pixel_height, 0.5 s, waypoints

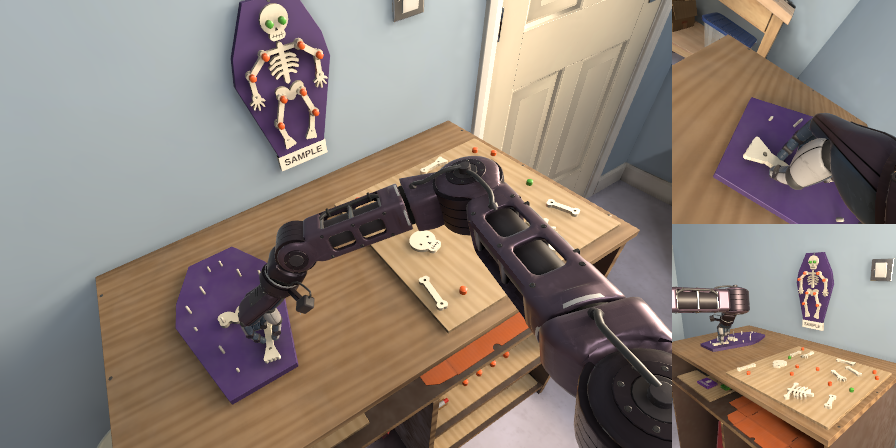R -202 607 357, 5 100 -8, -98 3 -21, 2, tips 13 30 105, 13 52 105, 6 37 59, -8 34 53, -18 33 48. Base. Camera 640, -9 69 72, 99 13 0

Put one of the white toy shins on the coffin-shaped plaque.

R269337029500500500500t500499500i500502500m500500500r500500501l500500500 B500500500
